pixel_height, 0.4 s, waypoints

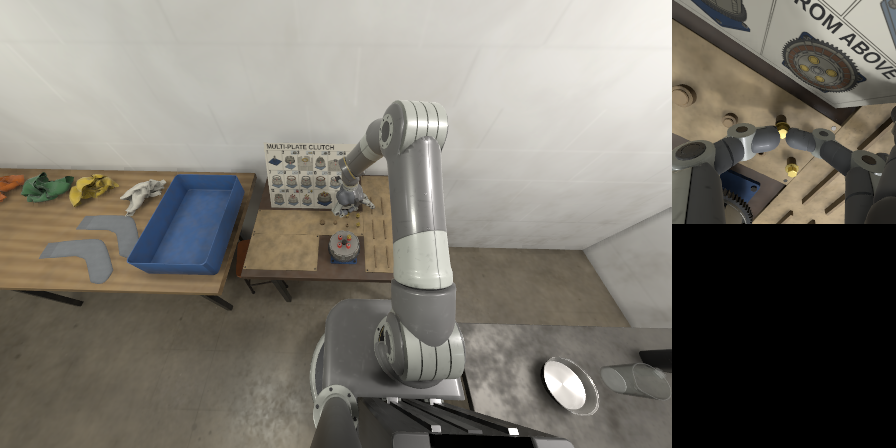R 56 838 610, 0 100 0, 88 0 48, 5, tips 0 -16 158, 30 115 164, 0 12 160, -30 116 164. Camera 874, 0 84 55, 100 0 0

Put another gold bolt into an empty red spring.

R348201115500490499495t500504498i500487509m500495498r500487509
